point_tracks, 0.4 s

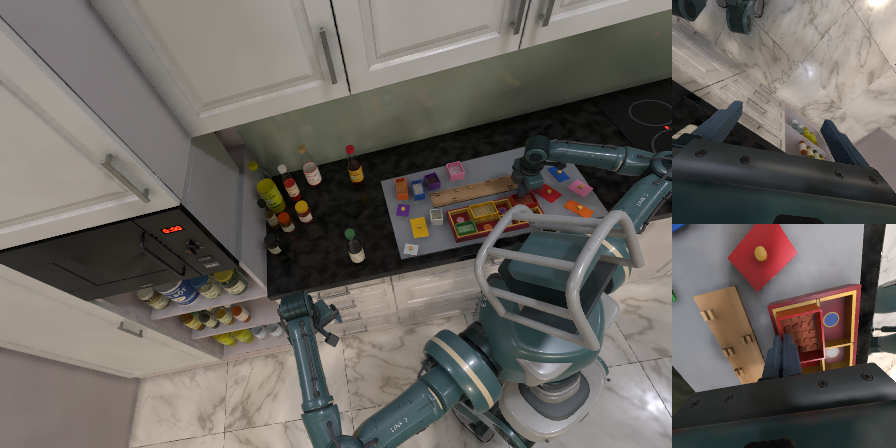R 631 -107 1189, 21 54 82, 13 81 -57, 2. L -42 292 935, 21 53 82, -80 58 -17, 110. Base. Camera 1118, -21 -53 -82
0: (528.6, 168.1, 1.091)
1: (518.7, 189.1, 1.195)
2: (521.5, 193.9, 1.183)
10: (307.0, 318.1, 0.837)
11: (299.7, 347.5, 0.924)
12: (338.7, 316.7, 0.947)
base: (0.000, 0.000, 0.000)

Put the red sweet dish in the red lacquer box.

0: (528.2, 169.9, 1.099)
1: (518.3, 190.8, 1.203)
2: (520.8, 195.3, 1.191)
